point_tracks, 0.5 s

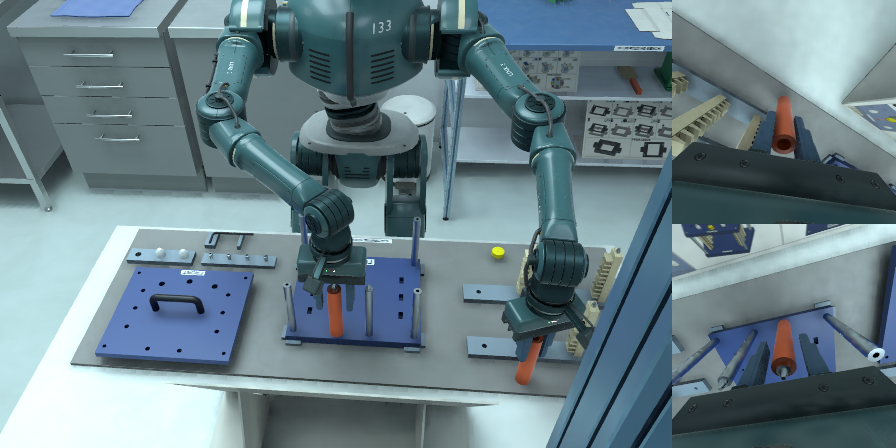R -2 138 1028, 4 74 67, -99 -4 10, 42. L 322 209 959, 3 74 67, -97 19 -16, 24. Base. Camera 901, -4 -74 -67
0: (330.7, 253.3, 0.948)
1: (351.3, 302.2, 1.025)
2: (316.3, 300.4, 1.031)
10: (545.6, 302.6, 0.878)
11: (518.1, 352.7, 0.956)
12: (542.6, 346.7, 0.963)
base: (0.000, 0.000, 0.000)

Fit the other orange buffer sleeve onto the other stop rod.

0: (325.9, 231.4, 0.917)
1: (347.5, 283.7, 0.994)
2: (311.5, 281.7, 1.001)
10: (543.9, 282.2, 0.854)
11: (523.0, 333.8, 0.933)
12: (534.4, 331.1, 0.936)
